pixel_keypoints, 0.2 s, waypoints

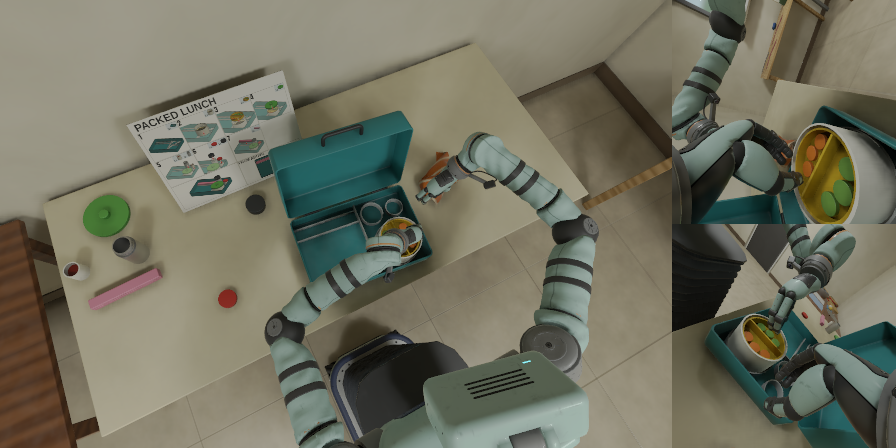R 265 -74 1001, -5 32 95, -90 40 -18, 24, tips 13 21 105, 17 57 106, 3 58 105. L 188 27 974, -8 -9 99, -94 33 -4, 20, tips 13 -23 105, 18 -56 105, 3 -56 105. Base. Camera 1823, 5 -32 -95

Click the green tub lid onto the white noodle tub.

R607432500600454501584465499t500500500i500500500m500500500 L581522500562516500572510500t500500500i500500500m500500500 B504509489
